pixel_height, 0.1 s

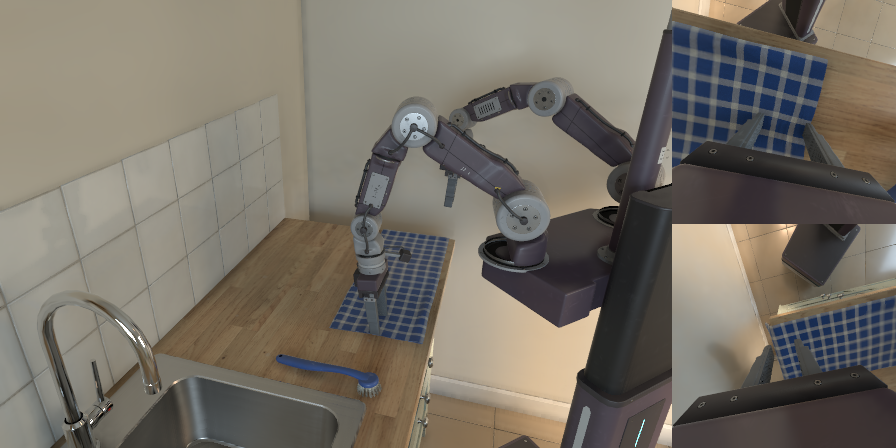R 351 593 1425, -7 100 2, -32 0 -95, 37. L 96 729 989, 13 99 -4, -32 0 -95, 68. Camera 744, -1 43 90, 100 1 0

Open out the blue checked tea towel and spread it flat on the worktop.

R436204133505500515500 L375328011500500501503
